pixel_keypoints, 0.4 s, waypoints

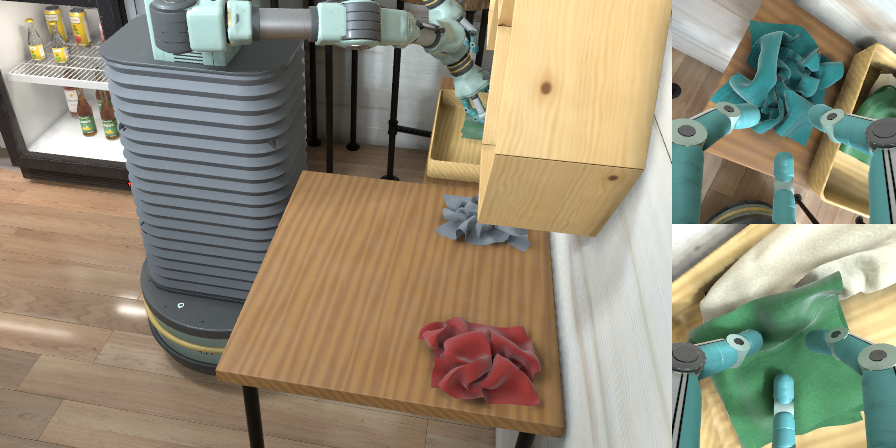R 389 -264 1647, 56 72 41, -80 60 3, 40, tips 0 -28 147, 24 14 147, -24 14 147. L 348 -466 1777, 56 72 41, 59 0 -81, 45, tips 0 31 147, 27 -15 147, -26 -15 147. Base. Camera 846, 0 -79 -62

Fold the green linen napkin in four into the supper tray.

R630288503662336503645355503i499499500m501500500 L606184500638237498618244502t500500500i500500500m500500500 B500500500
